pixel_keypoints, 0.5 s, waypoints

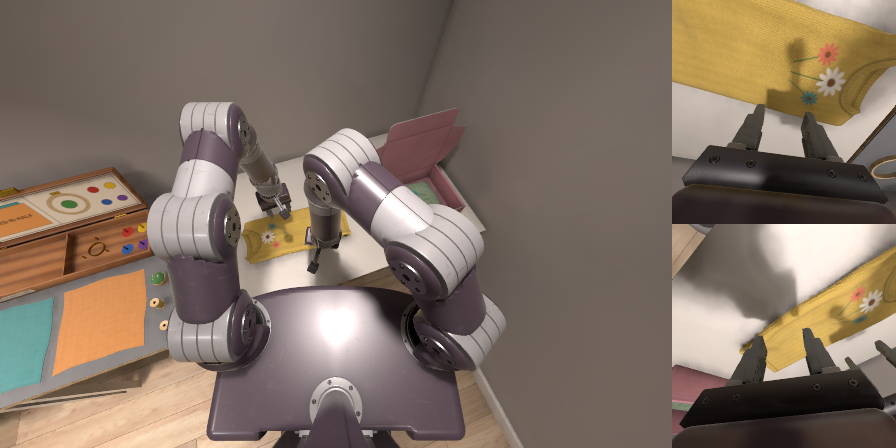R -50 56 843, -12 16 98, -99 -14 -10, 52. L -193 -46 901, -1 38 92, -93 34 -15, 52. Base. Head 0 62. Camera 1650, 0 -47 -88

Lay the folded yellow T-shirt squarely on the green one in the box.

R461521560473521554452529551 L450449572445479563465471560 B500500500
